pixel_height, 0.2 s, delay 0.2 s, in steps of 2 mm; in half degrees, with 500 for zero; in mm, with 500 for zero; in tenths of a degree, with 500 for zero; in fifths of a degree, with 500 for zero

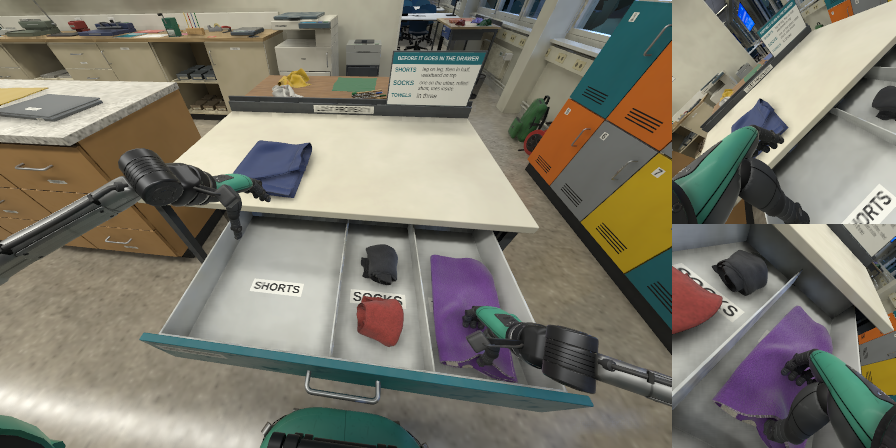R 303 556 153, -1 99 -14, 12 14 98, 67, tips 15 5 124, 21 87 125, 4 87 125, -13 86 122, -27 89 109. L -201 360 371, 4 99 10, -34 11 -93, 96, tips 15 11 123, 21 -105 125, 4 -104 125, -12 -105 122, -28 -100 105. Base. Head 6 36. Camera 1231, -1 73 68, 100 2 0

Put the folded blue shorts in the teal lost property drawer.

R474341338495500501499t500500500i500500500m500500500r500502500l500501500 L251214435t500500500i500500500m500499500r500500500l499497498 E499500
